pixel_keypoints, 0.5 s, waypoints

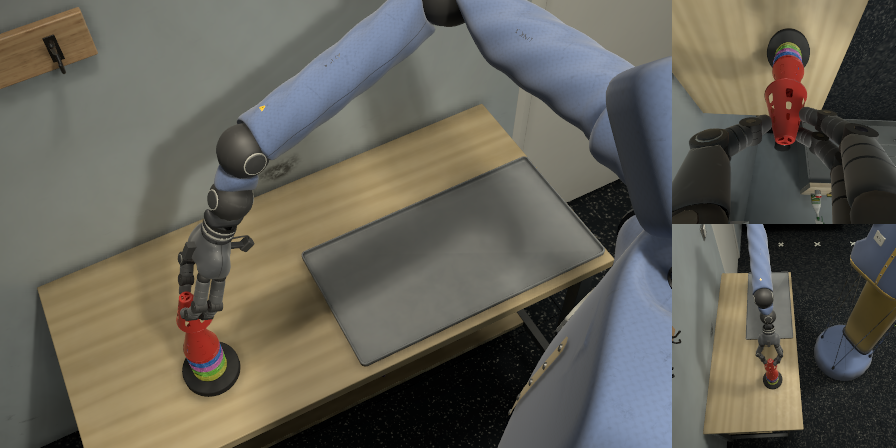R -277 142 1541, -37 71 60, 41 71 -58, 32, tips 0 -27 177, 15 29 178, -15 25 178. Base. Camera 1570, -8 -59 -80

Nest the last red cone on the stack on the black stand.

R368554500347607497354628503t500507498i500492498m500496499 B500500500
